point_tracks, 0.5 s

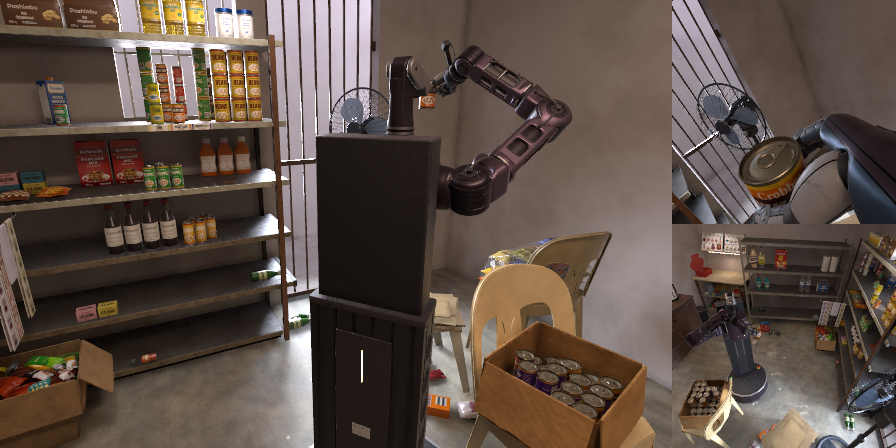R 295 -432 1263, -71 28 65, 60 -25 76, 46, tips 13 13 104, 19 72 107, 5 71 105, -9 35 47, -18 35 43. Base. Camera 1348, -1 -95 -30
0: (461.1, 68.7, 1.185)
1: (422.5, 88.6, 1.237)
2: (431.0, 88.8, 1.288)
3: (0.013, 0.013, 0.104)
4: (0.019, 0.072, 0.107)
5: (0.005, 0.071, 0.105)
6: (-0.009, 0.035, 0.047)
7: (-0.018, 0.035, 0.043)
base: (0.000, 0.000, 0.000)

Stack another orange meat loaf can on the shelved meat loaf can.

0: (460.7, 68.6, 1.185)
1: (423.1, 88.5, 1.243)
2: (429.8, 88.7, 1.282)
3: (0.014, 0.039, 0.097)
4: (0.019, 0.069, 0.108)
5: (0.005, 0.050, 0.100)
base: (0.034, 0.107, 0.060)
